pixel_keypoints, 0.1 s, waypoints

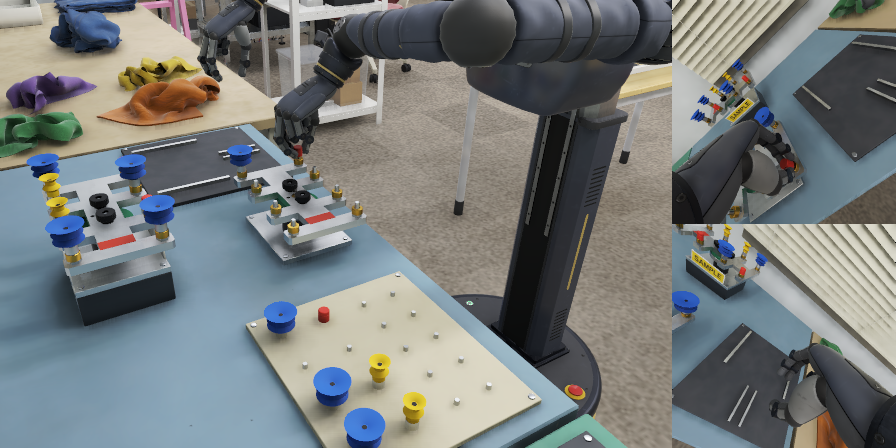R -216 -308 1203, 0 85 52, -87 25 -42, 37, tips 15 21 124, 24 72 125, 6 73 125, -10 40 66, -21 39 59. L -71 -140 1089, -1 85 52, 91 -21 36, 7, tips 14 -34 124, 24 -55 125, 6 -57 126, -10 -43 56, -22 -42 51. Base. Camera 547, 1 -85 -52

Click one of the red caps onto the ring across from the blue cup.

R388182500407270501378277499t500500500i500500500m500500501r500500500l499500500 L459294503465388501456390503t500490497i499505498m499506497r500500500l501500500 B500500500
